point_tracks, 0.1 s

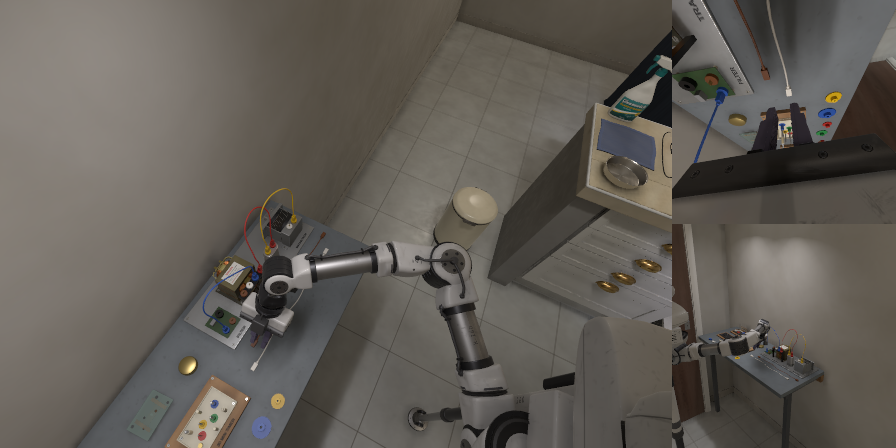R -188 284 833, -30 79 53, 90 42 -11, 18. Base. Camera 960, 7 -54 -84
0: (268.1, 306.6, 0.769)
1: (251.8, 335.3, 0.835)
2: (265.5, 342.4, 0.831)
base: (0.000, 0.000, 0.000)

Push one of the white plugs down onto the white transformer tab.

0: (261.3, 320.5, 0.774)
1: (245.2, 350.3, 0.835)
2: (258.2, 358.2, 0.827)
